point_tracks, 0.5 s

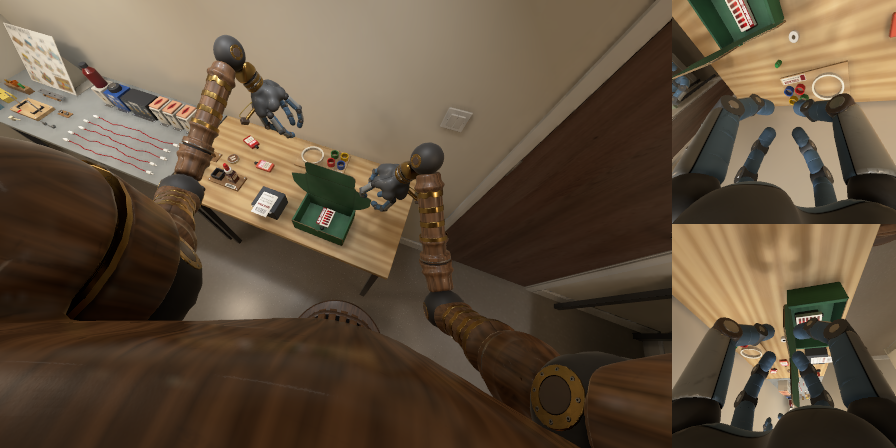R 139 -111 842, -34 20 92, -93 9 -37, 44, tips 0 -32 179, 32 0 179, 0 31 179, -32 0 179. L -171 -369 856, 45 38 81, -89 24 38, 45, tips 0 32 179, 32 0 179, 0 -32 179, -32 0 179. Base. Camera 945, 0 -44 -90
0: (390.3, 181.4, 0.732)
1: (379.4, 193.0, 0.853)
2: (364.6, 193.7, 0.830)
3: (0.000, -0.032, 0.179)
4: (0.032, 0.000, 0.179)
5: (0.000, 0.031, 0.179)
6: (-0.032, 0.000, 0.179)
10: (268.6, 100.5, 0.758)
11: (283.4, 129.7, 0.868)
12: (297.3, 122.8, 0.843)
13: (0.000, 0.032, 0.179)
14: (0.032, 0.000, 0.179)
15: (0.000, -0.032, 0.179)
16: (-0.032, 0.000, 0.179)
base: (0.000, 0.000, 0.000)

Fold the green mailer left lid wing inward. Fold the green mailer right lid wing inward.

0: (390.3, 181.4, 0.732)
1: (379.4, 193.0, 0.854)
2: (364.6, 193.7, 0.830)
5: (0.000, 0.032, 0.179)
10: (270.7, 111.7, 0.784)
11: (284.0, 137.8, 0.896)
12: (296.7, 136.3, 0.864)
13: (0.000, 0.032, 0.178)
